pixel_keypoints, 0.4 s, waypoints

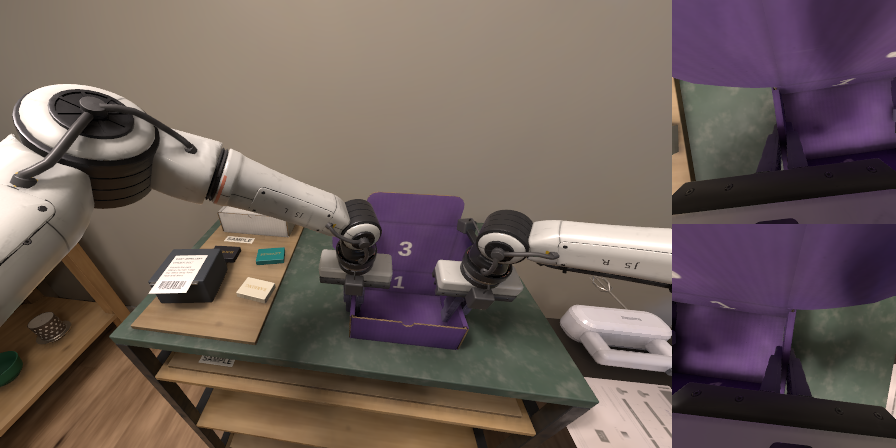R 248 198 544, 3 70 72, 99 7 -10, 9. L 39 183 566, 2 71 71, 99 7 -10, 9. Base. Camera 1374, 0 -82 -57

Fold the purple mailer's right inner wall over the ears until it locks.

R632593503600634501624638498 L518576505527622502506619505 B500500500
